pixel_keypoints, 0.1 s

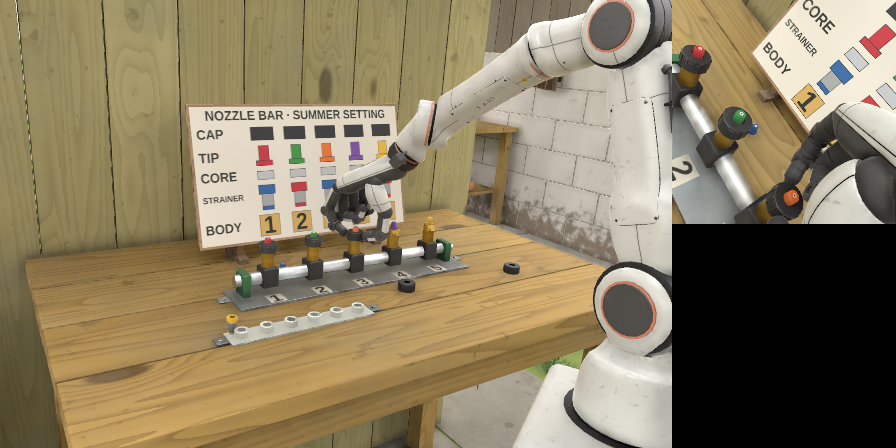R 40 32 1226, -7 95 31, -86 -21 46, 21, tips 24 37 154, 24 96 157, 9 62 103, -14 57 88, -31 56 80. Base. Camera 467, 5 -96 -29

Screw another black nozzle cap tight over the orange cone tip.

R522438502525522504509519496t500504500i500496500m500499502r500500506l501499505 B500500500
